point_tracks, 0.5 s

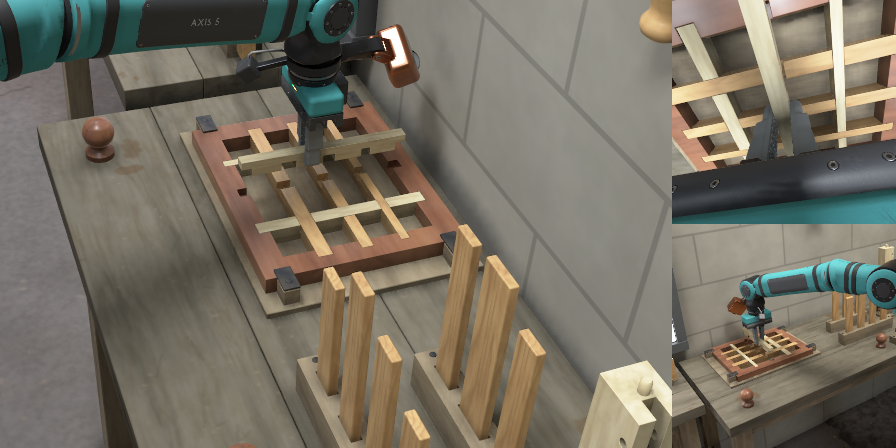R -37 -98 1519, -5 78 63, -36 -60 71, 15. Camera 1662, 5 -78 -63
0: (311.7, 74.7, 1.443)
1: (312.5, 157.9, 1.507)
2: (303.7, 143.6, 1.531)

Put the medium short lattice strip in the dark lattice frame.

0: (310.2, 89.9, 1.458)
1: (309.1, 168.6, 1.526)
2: (304.1, 160.3, 1.540)
